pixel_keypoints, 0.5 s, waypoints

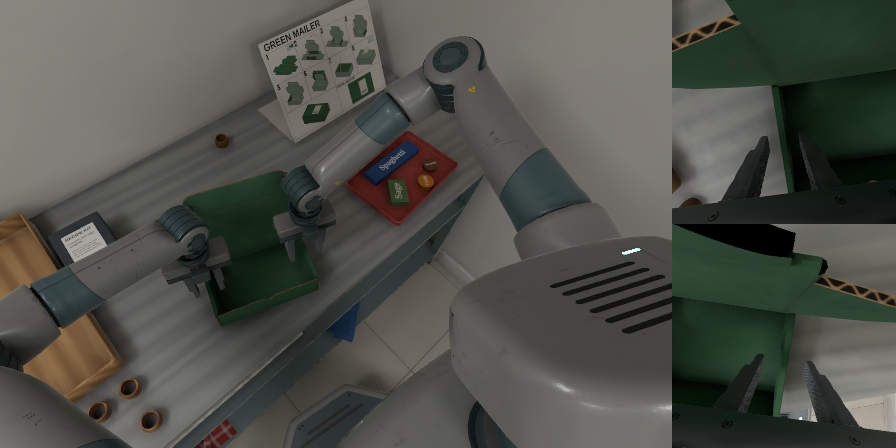R -76 66 1000, -6 52 85, 91 -32 26, 60. L -294 146 935, -9 52 85, 91 -30 28, 44. Base. Camera 961, 7 -52 -85

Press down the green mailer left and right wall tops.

R468494481463537494492516480 L363551485377586482349597470 B500500500
